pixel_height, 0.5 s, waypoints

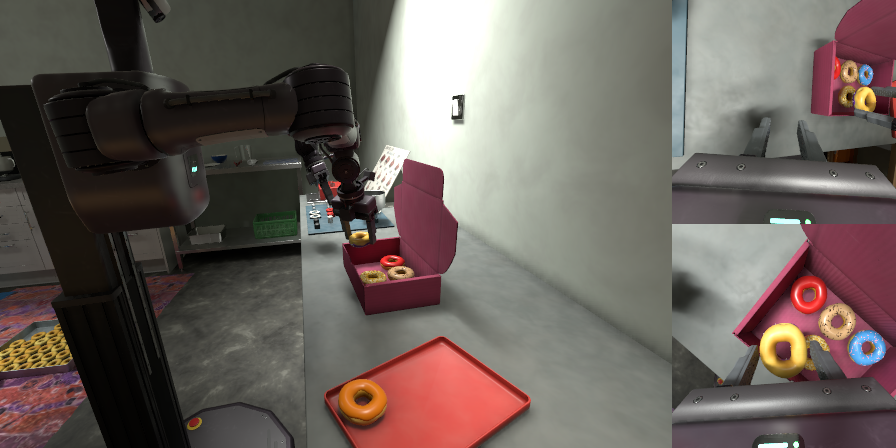R 48 310 821, 15 97 22, 82 0 -58, 67. L -32 262 1054, 35 87 -34, 10 -39 -91, 35. Base. Camera 431, -2 31 95, 100 6 0

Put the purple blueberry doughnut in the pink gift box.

R363255058500501500499 L330200168 B500500500
